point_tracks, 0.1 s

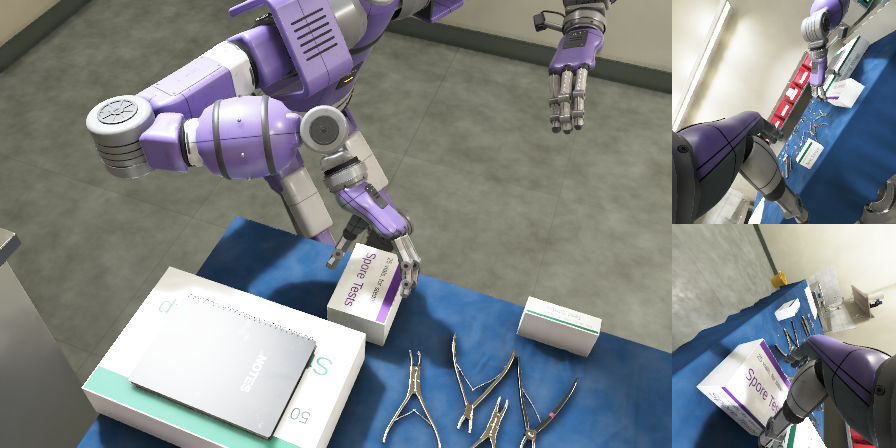R 51 73 985, -18 93 32, 93 27 -24, 96, tips 15 -12 123, 21 104 125, 4 106 125, -13 107 122. L 370 -164 1045, 15 97 22, 54 -26 80, 96, tips 15 12 123, 21 -106 124, 4 -106 125, -13 -107 122. Camera 870, -1 -66 -75
0: (386.0, 195.9, 0.947)
1: (332.8, 261.2, 0.998)
2: (406.6, 283.2, 0.971)
3: (0.015, -0.012, 0.123)
4: (0.021, 0.104, 0.125)
5: (0.004, 0.106, 0.125)
6: (-0.013, 0.107, 0.122)
10: (563.7, 40.9, 1.019)
11: (578.3, 114.1, 1.091)
12: (559.2, 124.0, 0.998)
13: (0.015, 0.012, 0.123)
14: (0.021, -0.106, 0.124)
15: (0.004, -0.106, 0.125)
16: (-0.013, -0.107, 0.122)

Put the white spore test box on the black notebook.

0: (384.7, 206.0, 0.958)
1: (332.2, 270.0, 1.010)
2: (405.2, 292.0, 0.982)
4: (0.021, 0.106, 0.125)
